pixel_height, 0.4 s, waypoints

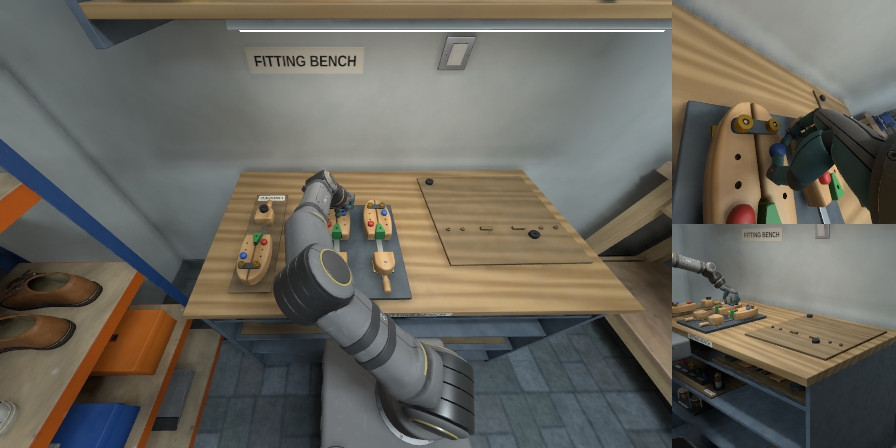R 30 564 530, 0 100 0, 70 0 71, 8, tips 15 24 91, 15 51 92, 5 38 52. Base. Head 0 49. Camera 622, 0 76 65, 100 0 0

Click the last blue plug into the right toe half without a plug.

R344212060500500500497t500500500i501499500m500500500 B500500500
